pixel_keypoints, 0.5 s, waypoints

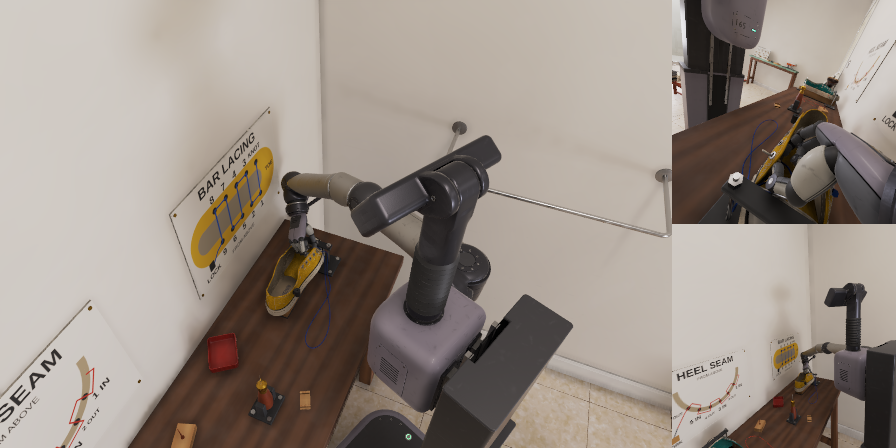R -62 81 1313, 46 80 39, -36 56 -74, 5, tips 14 27 91, 15 53 92, 5 36 62, -8 34 55. Base. Camera 1098, 0 -69 -73

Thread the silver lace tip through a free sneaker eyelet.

R460478484475528498470538492t500500500i500500500m500500500r500500500 B500500500
